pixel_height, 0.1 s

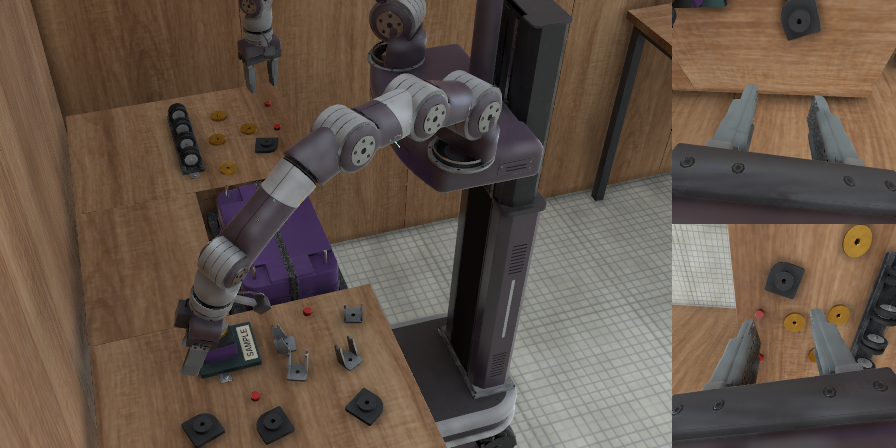R -195 1080 1770, 0 100 0, -85 0 -52, 50. L -255 1075 897, -34 94 -2, 10 1 -100, 50. Base. Camera 1273, -1 66 75, 100 1 0

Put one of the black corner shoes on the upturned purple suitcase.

R261082193500500500500 L187360197499501503500 B500500500
